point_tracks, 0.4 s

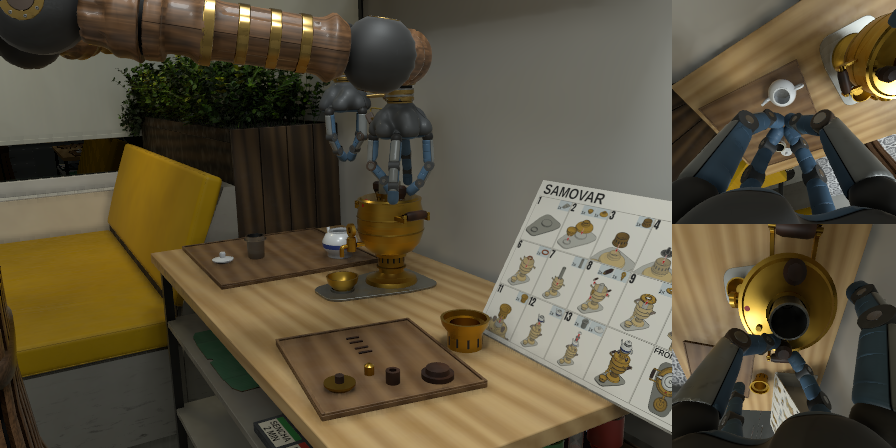R 140 -78 1341, 3 97 22, 97 2 -24, 21, tips 0 -20 178, 115 0 177, 1 20 178, -116 0 177. L 28 -177 1585, 4 98 22, 71 13 -69, 5, tips 0 13 178, 12 0 177, 1 -12 178, -11 0 178. Base. Camera 451, -4 -98 -22
0: (399.2, 130.4, 1.315)
1: (390.4, 186.5, 1.346)
2: (409.5, 186.6, 1.337)
3: (0.000, -0.020, 0.178)
4: (0.115, 0.000, 0.177)
5: (0.001, 0.020, 0.178)
6: (-0.116, 0.000, 0.177)
10: (344.3, 105.6, 1.559)
11: (349.5, 153.7, 1.576)
12: (342.2, 153.3, 1.594)
13: (0.000, 0.013, 0.178)
14: (0.012, 0.000, 0.177)
15: (0.001, -0.012, 0.178)
16: (-0.011, 0.000, 0.178)
base: (0.000, 0.000, 0.000)

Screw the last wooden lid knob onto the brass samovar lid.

0: (398.9, 127.7, 1.314)
1: (388.9, 183.9, 1.346)
2: (410.5, 184.0, 1.335)
3: (0.000, -0.022, 0.177)
4: (0.118, 0.000, 0.175)
5: (0.000, 0.023, 0.177)
6: (-0.119, 0.000, 0.176)
10: (344.9, 105.6, 1.555)
11: (349.2, 153.9, 1.574)
12: (343.6, 153.5, 1.588)
13: (0.000, 0.010, 0.176)
14: (0.009, 0.000, 0.176)
15: (0.000, -0.009, 0.176)
16: (-0.009, 0.000, 0.176)
